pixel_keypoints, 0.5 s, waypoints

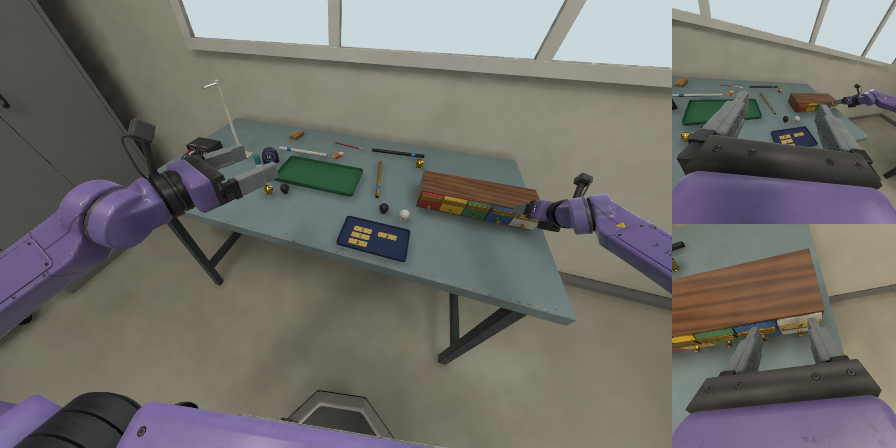R 586 -35 674, 24 -7 97, 95 23 -22, 64. L -151 -113 410, 68 -49 55, 73 46 -50, 94. Base. Camera 572, 0 -68 -73

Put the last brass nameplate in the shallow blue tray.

R728485516684477512715486513 L349445502 B500500500
